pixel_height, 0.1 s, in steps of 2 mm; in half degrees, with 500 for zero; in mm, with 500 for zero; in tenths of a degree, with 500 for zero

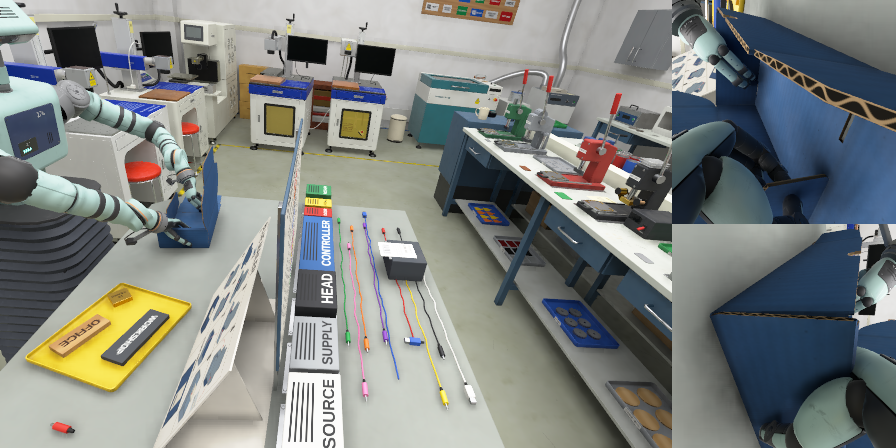R -401 667 933, 65 76 2, -4 1 100, 4, tips 11 29 104, 17 45 103, 4 46 104. L -422 661 1149, 57 81 14, -24 -1 97, 1, tips 14 -26 91, 17 -40 90, 5 -40 54. Base. Camera 1538, 5 51 86, 99 -11 0

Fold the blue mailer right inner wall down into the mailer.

R190242432501499497496t505525488i500489495m500495497 L204207438500500500504t500503500i499497501m500499500
